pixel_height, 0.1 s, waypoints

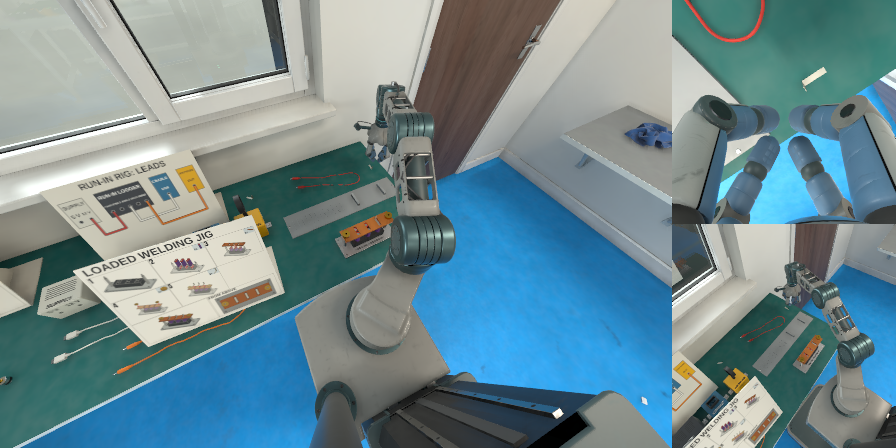R 179 666 779, 2 100 2, 83 -3 55, 18, tips 0 -19 158, 19 0 158, 0 18 157, -18 0 158. Base. Head -23 57. Camera 768, 0 84 54, 100 0 0

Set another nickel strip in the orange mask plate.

R375153087502518500501t500500500i500500500m500501500r500500500 B500500500 E501497
